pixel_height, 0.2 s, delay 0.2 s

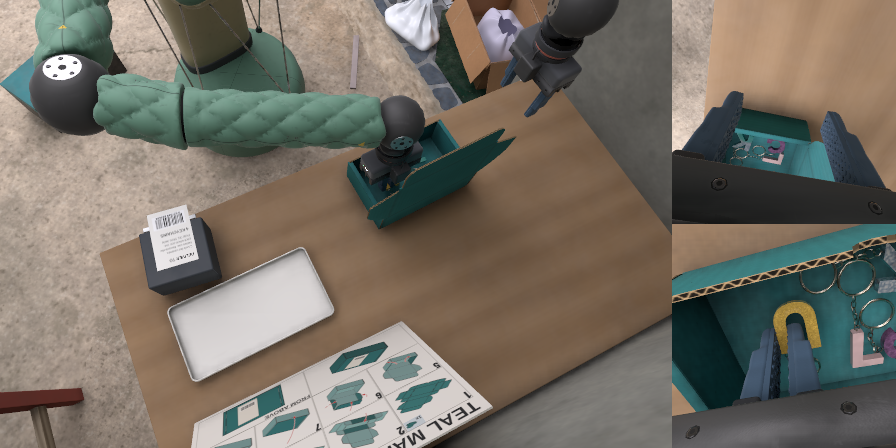R 126 824 383, 3 100 -7, 89 0 46, 8. L 362 671 496, 0 100 0, 47 0 -88, 66. Base. Camera 849, 2 94 33, 100 -2 0

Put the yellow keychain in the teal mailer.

R384184019501500500498 L519095177500500500500 B500500500
